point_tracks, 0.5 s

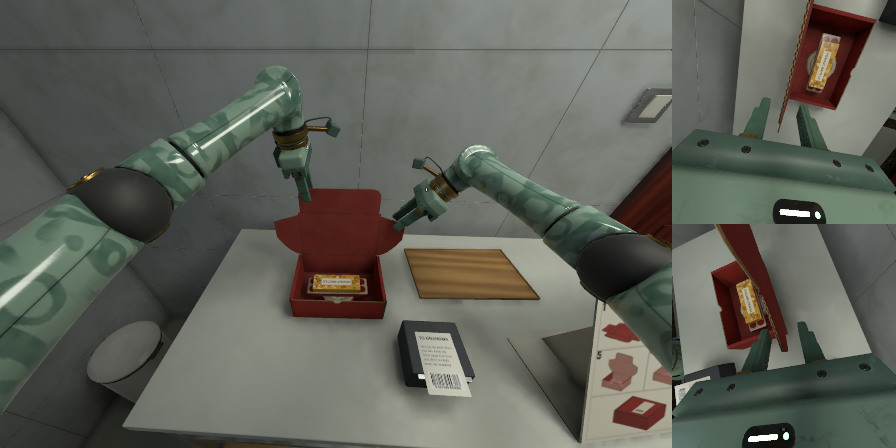R 167 -9 606, -64 56 53, 16 -58 80, 38. L -70 -80 548, 14 70 70, -3 71 -70, 38. Base. Head 1 38. Camera 1366, 0 -79 -61
0: (436.8, 191.4, 0.542)
1: (398.2, 226.2, 0.583)
2: (396.9, 213.9, 0.629)
10: (292.8, 142.7, 0.464)
11: (304.7, 197.4, 0.527)
12: (307.5, 182.7, 0.568)
base: (0.000, 0.000, 0.000)
head: (0.020, 0.655)

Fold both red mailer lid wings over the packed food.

0: (431.5, 196.1, 0.547)
1: (393.6, 226.3, 0.602)
2: (393.1, 221.9, 0.618)
10: (294.9, 149.4, 0.472)
11: (307.1, 198.1, 0.546)
12: (308.0, 193.1, 0.561)
